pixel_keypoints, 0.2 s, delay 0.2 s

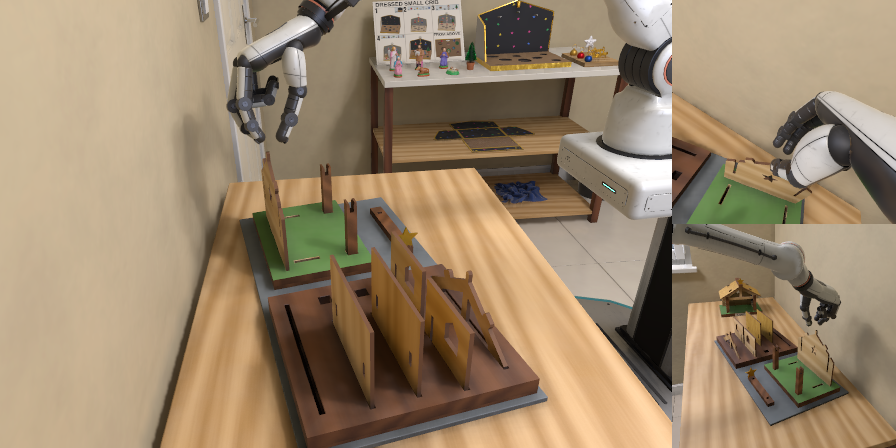R -111 -156 898, -1 97 22, -97 4 -22, 17, tips 21 47 177, 33 86 178, 9 86 178, -14 57 94, -31 56 84. Base. Camera 533, -4 -88 -48

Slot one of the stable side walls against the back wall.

R467255421473370447453370446t500501500i500499500m500499500r500500501l501500501 B500500500
